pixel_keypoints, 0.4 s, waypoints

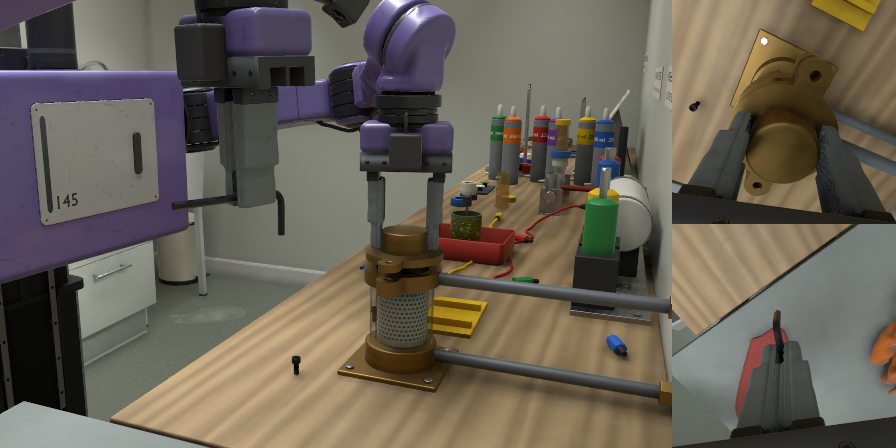R -63 -26 492, 2 97 23, 69 16 -71, 4. L 75 13 732, 0 98 22, 99 3 -14, 50. Base. Camera 323, 0 -98 -22

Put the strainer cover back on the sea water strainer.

R405189501406442497422447504 L569364504593530505538528503 B500500500
